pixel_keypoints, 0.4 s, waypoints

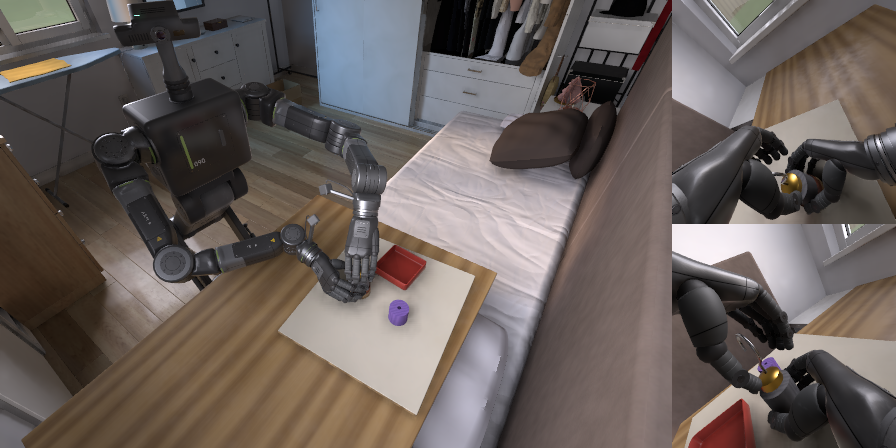R 69 152 897, 93 28 23, 1 63 -78, 37, tips 15 19 124, 21 71 125, 4 72 125, -12 73 121, -28 68 109. L 48 107 848, 4 73 68, 20 -67 71, 54, tips 16 -13 124, 21 -82 125, 4 -83 125, -12 -83 122, -28 -85 110. Base. Camera 779, -4 -73 -68

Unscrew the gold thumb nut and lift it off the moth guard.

R482569501524576496526595508t500529492i500485496m500491498r500497500l500500500 L523517521526549521521586516t499502500i500500500m500500500r500500500l500500500 B500500500
